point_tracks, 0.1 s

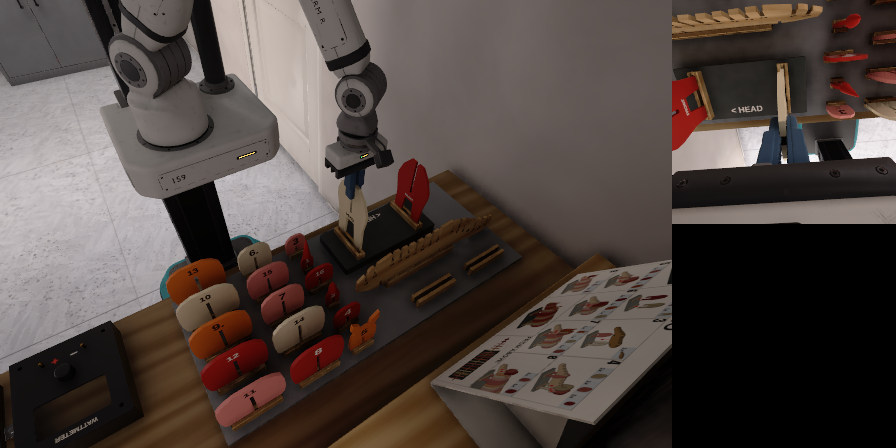R 36 -68 773, -2 67 74, -84 39 -37, 5. Base. Camera 1495, 3 -67 -74
0: (356.1, 141.7, 0.683)
1: (357.5, 187.9, 0.777)
2: (347.3, 192.3, 0.768)
base: (0.000, 0.000, 0.000)

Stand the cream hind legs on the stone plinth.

0: (355.4, 144.6, 0.688)
1: (355.7, 190.6, 0.781)
2: (347.8, 194.1, 0.774)
